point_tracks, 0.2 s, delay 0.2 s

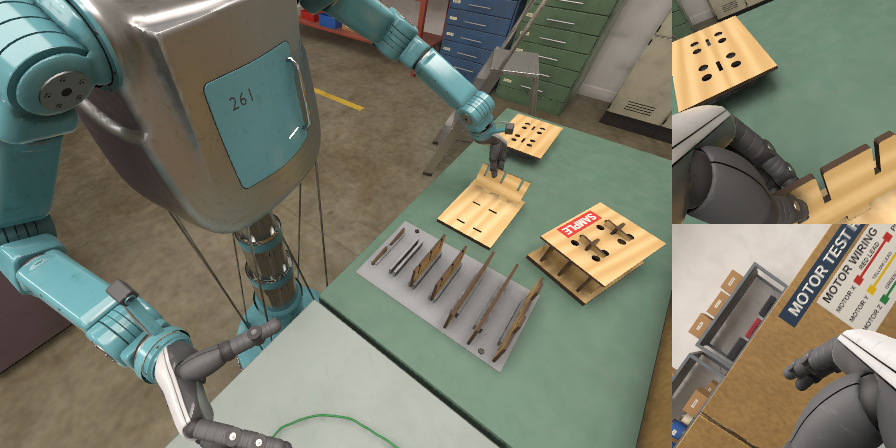R -66 164 339, 97 -23 -4, 15 76 -63, 96, tips 15 -12 123, 21 106 124, 4 106 125. L 471 -153 966, 16 91 38, -69 38 -62, 1, tips 15 -40 125, 21 -56 125, 4 -56 126. Base. Camera 1587, -2 -67 -74
0: (161.1, 404.9, 0.344)
1: (270.0, 327.2, 0.376)
2: (273.4, 447.9, 0.302)
3: (0.015, -0.012, 0.123)
4: (0.021, 0.106, 0.124)
5: (0.004, 0.106, 0.125)
10: (495.8, 129.7, 0.920)
11: (493.4, 172.2, 0.960)
12: (496.1, 170.1, 0.972)
13: (0.015, -0.040, 0.125)
14: (0.021, -0.056, 0.125)
15: (0.004, -0.056, 0.126)
base: (0.000, 0.000, 0.000)

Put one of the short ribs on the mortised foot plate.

0: (161.1, 404.9, 0.344)
1: (269.9, 327.2, 0.376)
2: (273.3, 447.9, 0.302)
10: (491.8, 133.1, 0.904)
11: (491.6, 174.3, 0.956)
12: (494.7, 171.5, 0.966)
13: (0.015, -0.056, 0.119)
14: (0.020, -0.045, 0.121)
15: (0.004, -0.049, 0.123)
